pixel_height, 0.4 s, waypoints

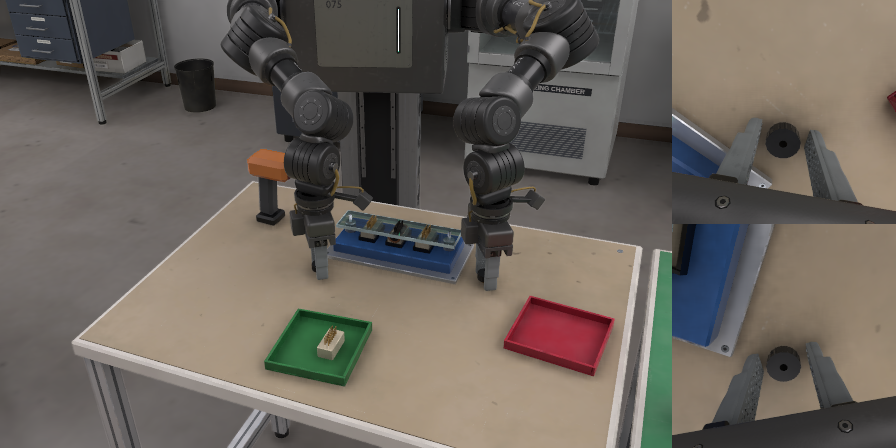R -65 730 1084, 0 100 0, 19 0 -98, 41. L 228 731 1033, 0 100 0, 11 0 -99, 41. Camera 744, -2 51 86, 100 5 0

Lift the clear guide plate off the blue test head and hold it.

R318259025500499500500 L485270022500508500500
